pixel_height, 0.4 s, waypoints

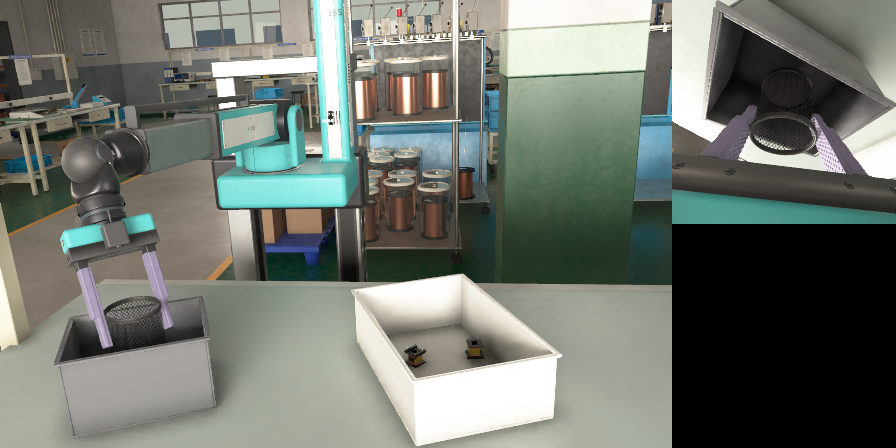R -318 386 792, 26 89 -37, 81 0 59, 79. Camera 507, -2 29 96, 100 6 0

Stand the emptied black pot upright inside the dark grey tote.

R141358073500500500490
